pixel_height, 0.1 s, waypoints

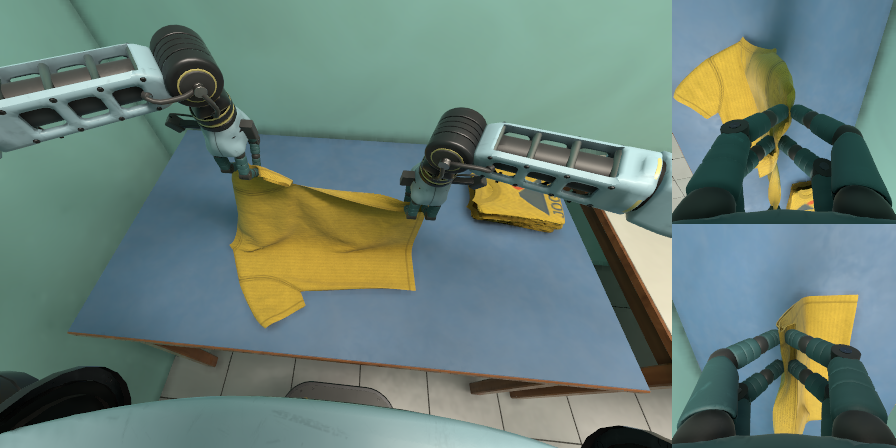R 172 478 371, 2 97 25, -9 25 -96, 0, tips 19 -9 128, 19 8 128, -19 11 129, -19 -6 129. L -174 393 405, 3 97 26, 10 -26 96, 0, tips 19 13 130, 19 -3 131, -19 -16 129, -19 0 130. Base. Head 6 56. Camera 687, 0 83 56, 100 0 0

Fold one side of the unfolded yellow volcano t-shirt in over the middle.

R412201185496500501499t500525484i500464471m500461469r500538468 L252163270496500500500t500470480i500543459m500540472r500463464 B500500500 E495498
